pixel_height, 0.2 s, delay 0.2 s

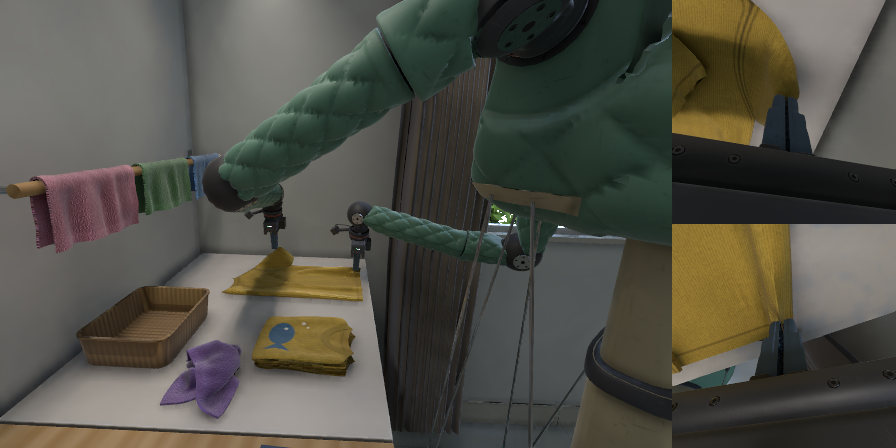R 85 453 1158, -1 98 22, 5 -21 98, 3. L -218 404 1230, 1 98 22, 4 -22 98, 1. Base. Camera 494, 1 25 97, 100 -3 0

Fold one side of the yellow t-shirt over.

R355265052515500501497 L270241117515500499499 B500500500
